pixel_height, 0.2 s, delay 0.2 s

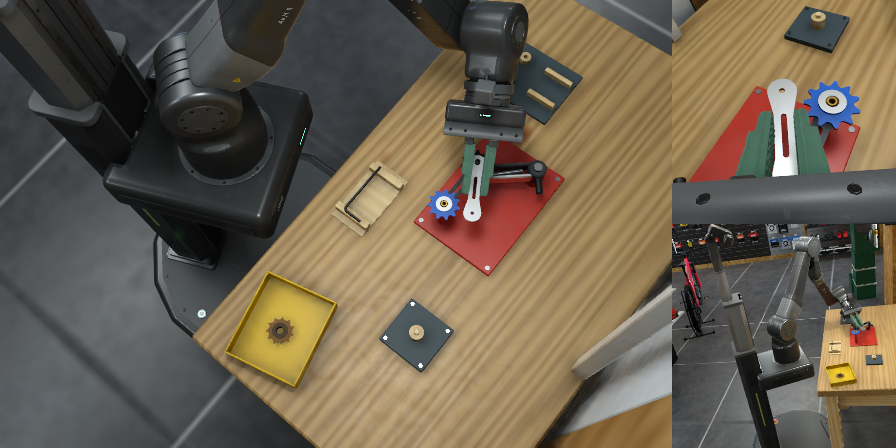R 111 1018 426, -14 57 -81, -99 0 16, 15. Camera 1109, -9 94 34, 100 9 0

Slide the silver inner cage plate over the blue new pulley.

R466183091499534500494
